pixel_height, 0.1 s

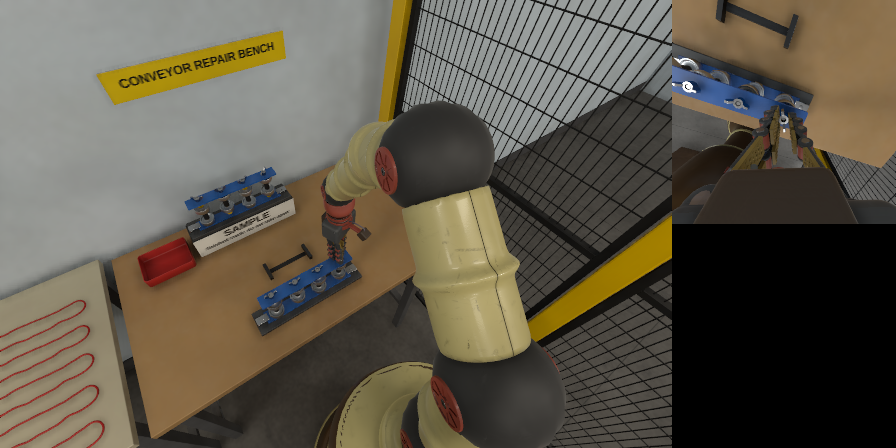R 9 785 503, 0 100 -1, 57 0 82, 13. Base. Camera 938, 0 79 62, 100 0 0

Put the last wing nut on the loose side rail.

R338254151500553500494 B500500500
